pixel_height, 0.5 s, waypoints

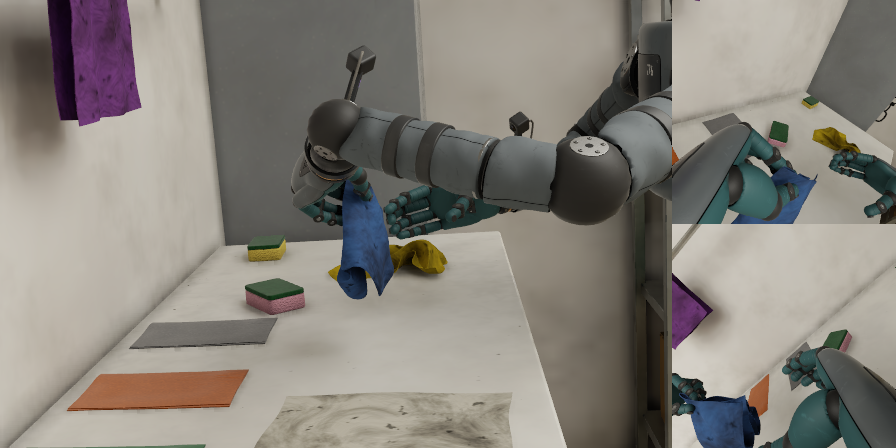R 104 244 1264, -58 16 -80, -81 0 59, 86, tips 15 -4 124, 21 98 125, 4 97 125, -13 97 122, -27 97 106. L 11 184 1125, 49 58 66, 80 -1 -59, 0, tips 15 -35 124, 21 -50 126, 8 -51 125, -13 -48 122, -27 -48 109. Camera 401, -2 19 98, 100 8 0

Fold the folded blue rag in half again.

R395229146474500519502t500499500i500501500m500501500r500501500l500502499 L350175241499500501499t506458476i497526486m497510494r502506496l500499500
